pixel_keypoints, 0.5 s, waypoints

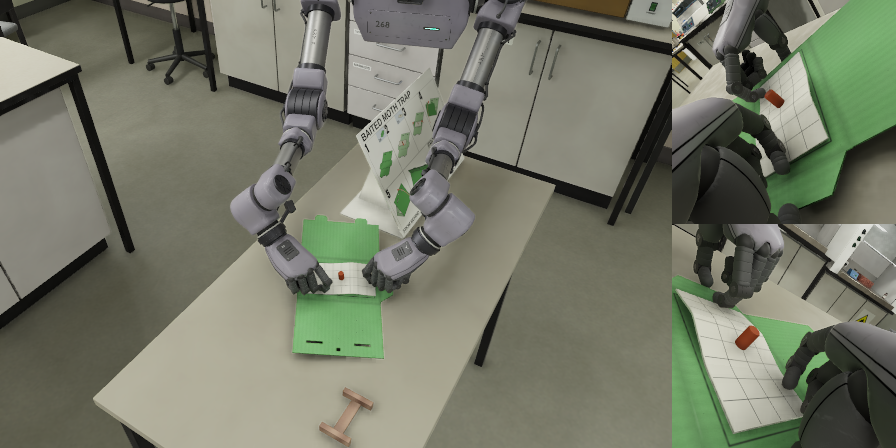R -54 142 1210, 20 79 58, 67 32 -67, 23, tips 12 20 110, 23 73 107, 5 43 74, -11 40 66, -27 37 59. L 110 135 1216, -8 75 65, 97 -9 23, 13, tips 15 -27 110, 23 -66 110, 5 -44 74, -11 -40 67, -27 -37 59. Base. Camera 921, 1 -75 -67

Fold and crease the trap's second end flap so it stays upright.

R464534503472590501482600506t509507494i500505509m500500500r500500500l500500500 L554526498542584496532585496t503486494i500498501m500500500r500500500l500500500 B500500500
